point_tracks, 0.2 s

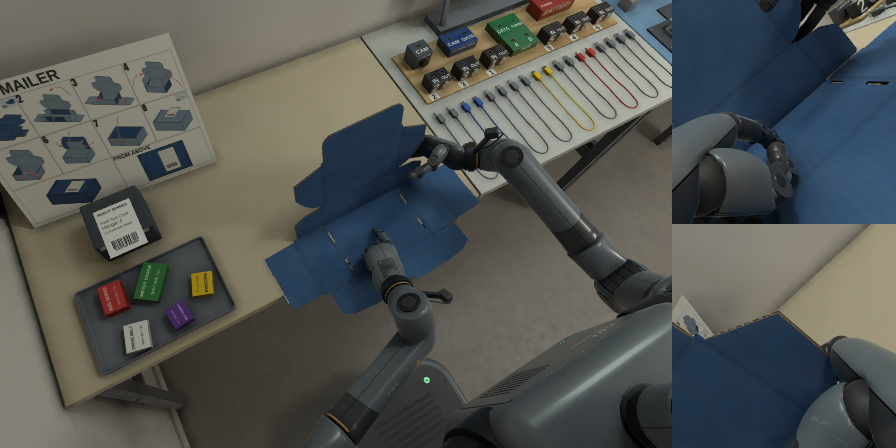R 146 -131 982, -86 49 -16, -48 -65 59, 56, tips 17 10 124, 27 83 125, 6 82 124, -16 84 121. L 97 81 1023, -16 10 98, 29 96 -5, 0, tips 36 -77 95, 30 -111 120, 6 -40 64, -13 -38 60. Base. Camera 1791, 7 -42 -90
0: (446.0, 138.6, 1.002)
1: (411.5, 173.6, 0.960)
2: (391.9, 154.0, 1.005)
3: (0.017, 0.010, 0.124)
4: (0.027, 0.083, 0.125)
5: (0.006, 0.082, 0.124)
6: (-0.016, 0.084, 0.121)
10: (392.0, 257.4, 0.905)
11: (378.4, 262.7, 1.022)
12: (375.8, 254.3, 1.023)
13: (0.036, -0.077, 0.095)
14: (0.030, -0.111, 0.120)
15: (0.006, -0.040, 0.064)
16: (-0.013, -0.038, 0.060)
base: (0.000, 0.000, 0.000)

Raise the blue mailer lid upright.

0: (449.9, 145.0, 0.994)
1: (415.7, 183.7, 0.961)
2: (395.4, 160.3, 0.996)
5: (0.006, 0.083, 0.125)
6: (-0.016, 0.081, 0.122)
10: (391.2, 257.7, 0.915)
11: (377.9, 264.6, 1.032)
12: (375.3, 256.3, 1.033)
13: (0.036, -0.078, 0.095)
14: (0.029, -0.102, 0.123)
